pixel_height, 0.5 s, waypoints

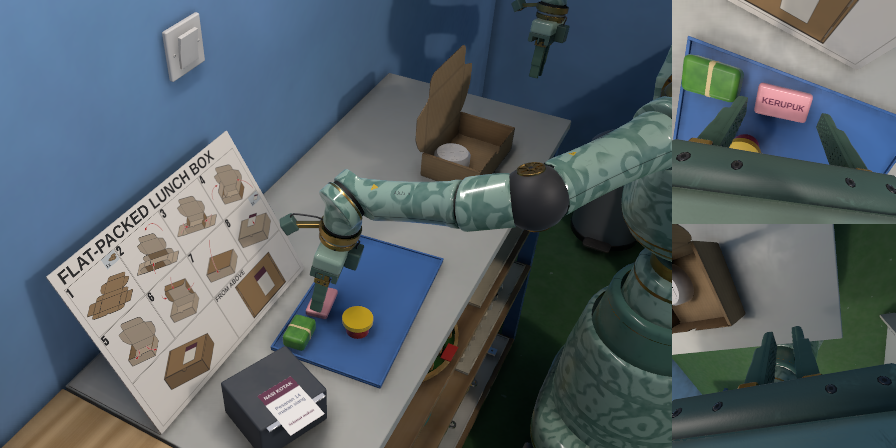R 462 830 1541, -12 97 -21, 51 24 83, 19. L -21 918 925, -19 98 6, 29 0 96, 80. Base. Camera 971, 0 64 77, 100 0 0

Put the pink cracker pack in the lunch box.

R536070141500500500501 L321297022500500500500 B500500500
